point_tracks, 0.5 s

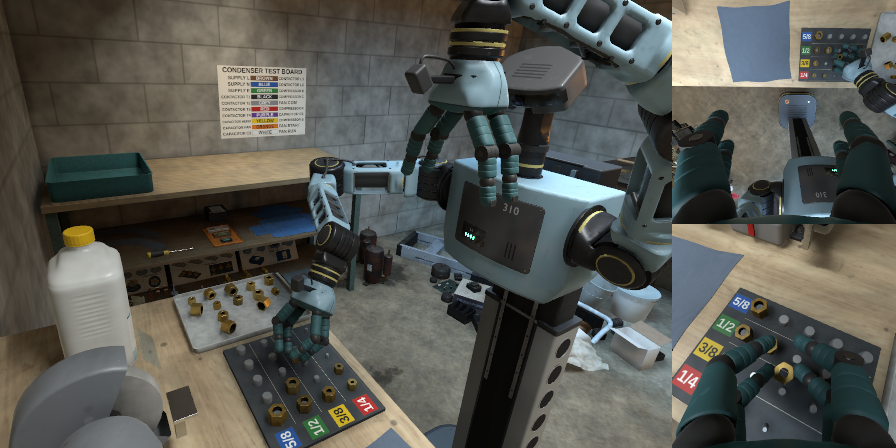R -81 234 749, -38 90 -22, -84 -24 48, 17, tips 19 -16 131, 19 17 131, -19 17 132, -19 -18 132. L 146 -58 493, -5 92 38, -52 -35 78, 112, tips 19 66 131, 19 -66 131, -19 -66 131, -19 66 131. Base. Camera 581, 5 -92 -38
0: (316.8, 288.7, 0.775)
1: (299.5, 352.9, 0.741)
2: (283.7, 345.0, 0.758)
3: (0.019, -0.016, 0.131)
4: (0.019, 0.017, 0.131)
5: (-0.019, 0.017, 0.132)
6: (-0.019, -0.018, 0.132)
10: (471.3, 71.5, 0.447)
11: (417.6, 163.4, 0.545)
12: (498.7, 191.6, 0.442)
13: (0.019, 0.066, 0.131)
14: (0.019, -0.066, 0.131)
15: (-0.019, -0.066, 0.131)
16: (-0.019, 0.066, 0.131)
base: (0.000, 0.000, 0.000)

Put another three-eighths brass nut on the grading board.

0: (335.8, 302.4, 0.767)
1: (322.0, 368.7, 0.731)
2: (304.8, 361.2, 0.747)
3: (0.019, -0.017, 0.131)
5: (-0.019, 0.013, 0.130)
6: (-0.019, -0.013, 0.130)
10: (471.6, 71.7, 0.446)
11: (417.8, 163.6, 0.544)
12: (499.0, 192.0, 0.441)
